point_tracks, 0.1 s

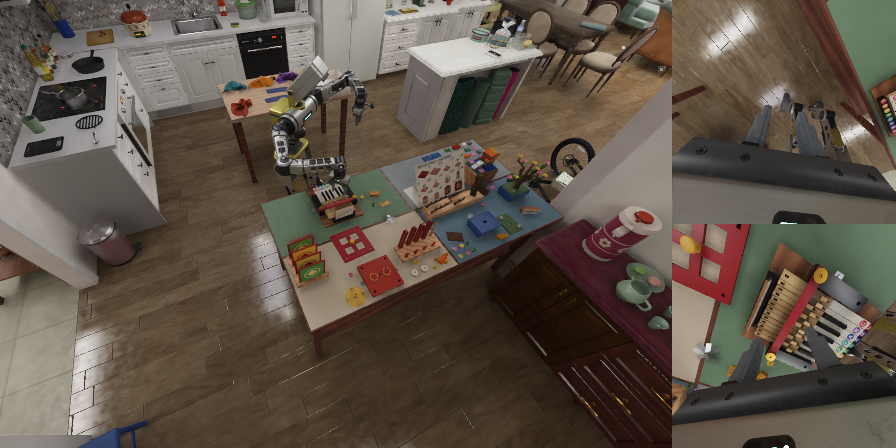R 18 -195 1643, -2 61 80, -92 -33 22, 60. L 153 -702 1937, -2 59 81, -43 72 -54, 34. Base. Camera 1407, 3 -60 -80
0: (338.7, 174.6, 1.547)
1: (344.3, 191.9, 1.634)
2: (331.8, 187.7, 1.652)
10: (358.6, 105.3, 1.840)
11: (355.6, 123.5, 1.922)
12: (358.6, 119.4, 1.951)
base: (0.000, 0.000, 0.000)

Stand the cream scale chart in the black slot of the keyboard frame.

0: (335.2, 170.3, 1.547)
1: (341.4, 186.3, 1.641)
2: (327.9, 185.1, 1.644)
10: (358.6, 105.3, 1.840)
11: (355.5, 123.6, 1.922)
12: (358.6, 119.4, 1.952)
